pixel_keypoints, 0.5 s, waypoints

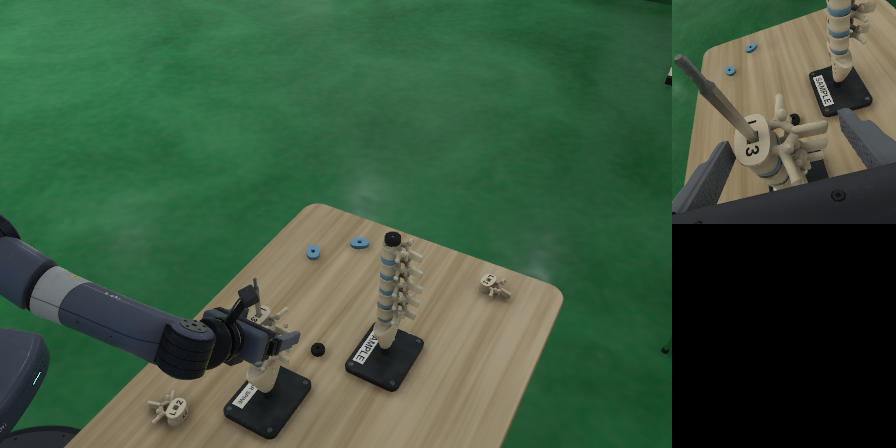R -117 174 1128, 42 -1 91, 86 32 -39, 97. Base. Camera 1089, 0 -77 -63

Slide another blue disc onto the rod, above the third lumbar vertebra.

R377589494402574495451611479 B500500500
